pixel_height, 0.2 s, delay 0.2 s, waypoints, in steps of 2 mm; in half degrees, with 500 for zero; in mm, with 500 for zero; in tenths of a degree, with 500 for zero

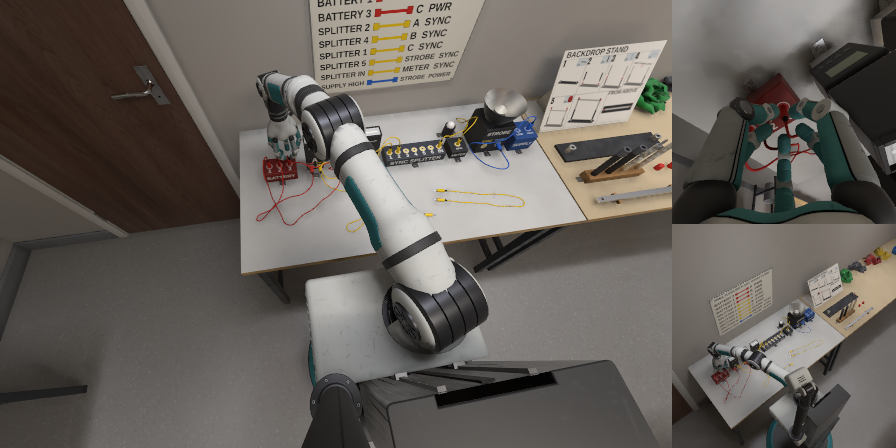R -176 792 686, 4 99 -12, 16 -12 -98, 31, tips 0 -23 147, 22 -7 146, 14 19 147, -14 20 147, -22 -7 146. Base. Camera 1659, 0 90 44, 100 0 0

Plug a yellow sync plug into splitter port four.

R286150437500500500510t500495500i504498500m503504500r497503499l495498500 B500501500
